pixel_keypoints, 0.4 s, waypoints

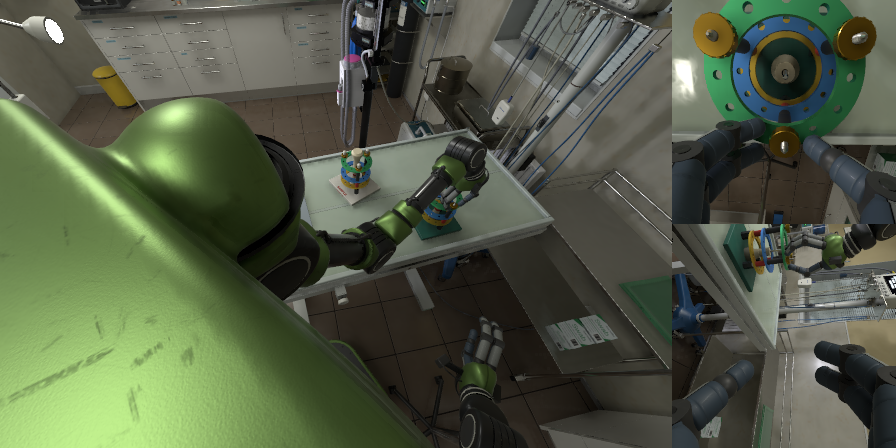R 341 251 570, 46 -64 62, 8 -67 -74, 49, tips 0 -34 145, 12 33 146, -12 33 146. L 400 -68 815, 0 55 83, 98 -16 11, 31, tips 0 25 145, 12 -24 146, -12 -24 147. Base. Head 52 57. Camera 812, 0 -55 -84

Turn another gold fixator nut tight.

R637737501t500500500i500499500m500499500 L633432500621467501613471498t500491500i500508500m500510500 B500500500 E500500
